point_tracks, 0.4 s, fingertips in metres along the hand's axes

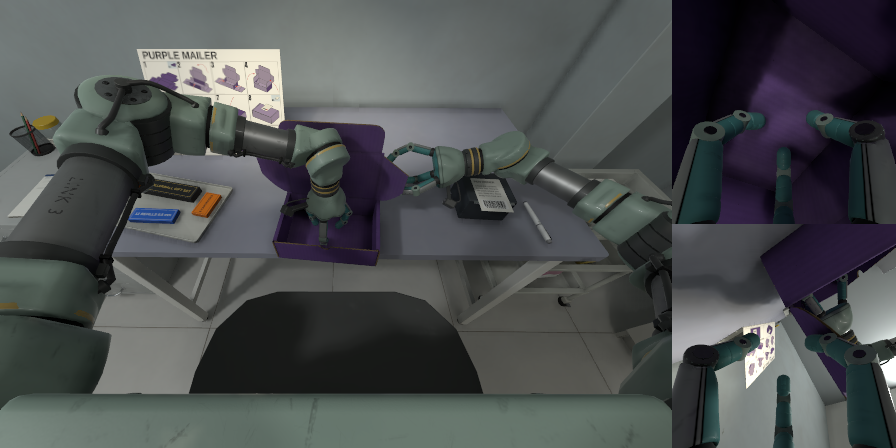R 143 -116 603, -93 12 33, -35 -11 -93, 60, tips 0 -39 147, 31 18 146, -34 19 147. L -24 12 647, -1 59 81, -80 -49 35, 51, tips 0 37 146, 28 -16 144, -27 -16 145. Base. Head 0 53. Camera 1291, 0 -60 -80
0: (447.8, 165.2, 0.563)
1: (396.0, 179.7, 0.640)
2: (391.8, 170.0, 0.566)
3 thumb: (0.000, -0.039, 0.147)
4 index: (0.031, 0.018, 0.146)
5 middle: (-0.034, 0.019, 0.147)
10: (324.8, 196.3, 0.550)
11: (315.3, 221.0, 0.660)
12: (336.8, 234.4, 0.635)
13 thumb: (0.000, 0.037, 0.146)
14 index: (0.028, -0.016, 0.144)
15 middle: (-0.027, -0.016, 0.145)
base: (0.000, 0.000, 0.000)
head: (0.000, 0.925)

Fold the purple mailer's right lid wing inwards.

0: (432.7, 171.5, 0.551)
1: (381.8, 185.9, 0.630)
2: (375.4, 176.4, 0.551)
3 thumb: (0.000, -0.040, 0.147)
4 index: (0.036, 0.021, 0.147)
10: (324.6, 199.6, 0.559)
11: (314.3, 223.1, 0.669)
12: (338.1, 238.1, 0.640)
13 thumb: (0.000, 0.037, 0.147)
14 index: (0.033, -0.019, 0.146)
15 middle: (-0.032, -0.019, 0.146)
